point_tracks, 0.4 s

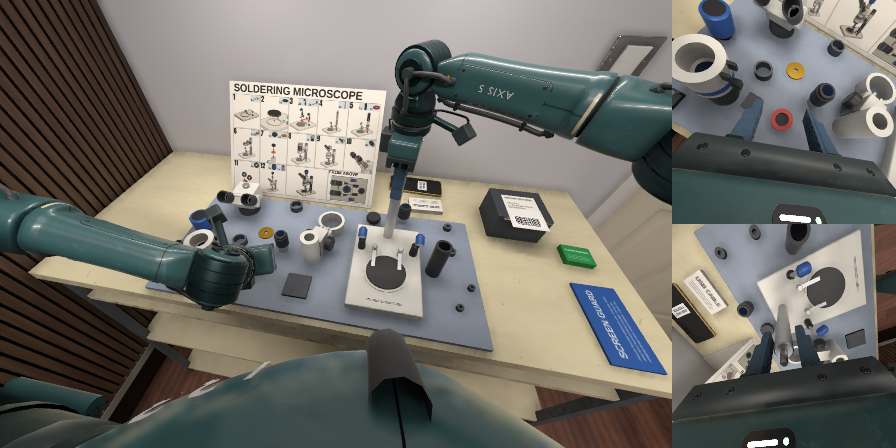R 124 -73 510, 0 71 70, -36 65 -66, 31. L -173 64 530, -12 -1 99, 99 -12 12, 56. Base. Head 10 46. Camera 1343, 0 -70 -72
0: (409.3, 127.8, 0.426)
1: (399.6, 179.5, 0.527)
2: (394.4, 193.9, 0.493)
10: (236.0, 263.3, 0.411)
11: (270.1, 251.2, 0.535)
12: (232.3, 256.2, 0.526)
base: (0.000, 0.000, 0.000)
head: (0.173, 0.802)

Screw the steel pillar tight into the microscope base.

0: (409.3, 127.8, 0.426)
1: (399.0, 181.4, 0.522)
2: (395.2, 191.9, 0.498)
10: (236.1, 263.3, 0.411)
11: (270.2, 251.1, 0.535)
12: (232.4, 256.2, 0.526)
head: (0.171, 0.801)
